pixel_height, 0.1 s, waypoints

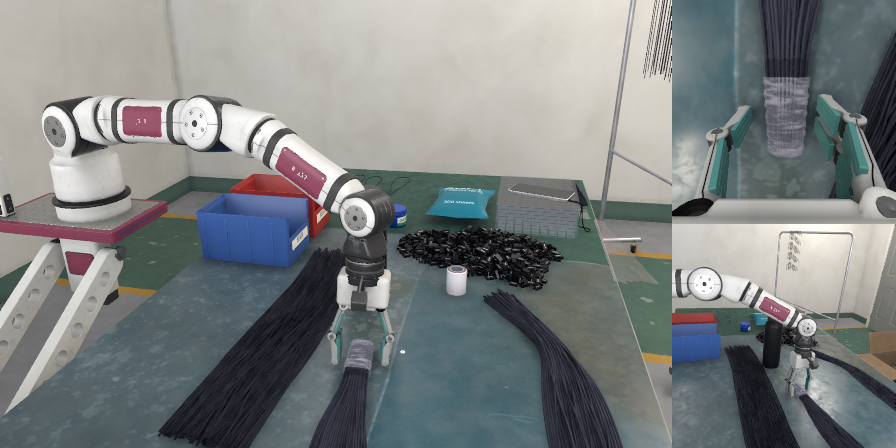R 24 555 811, -6 99 -10, -99 -5 16, 70. Camera 575, -1 36 93, 100 3 0

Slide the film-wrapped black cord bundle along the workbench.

R360354017500500500500
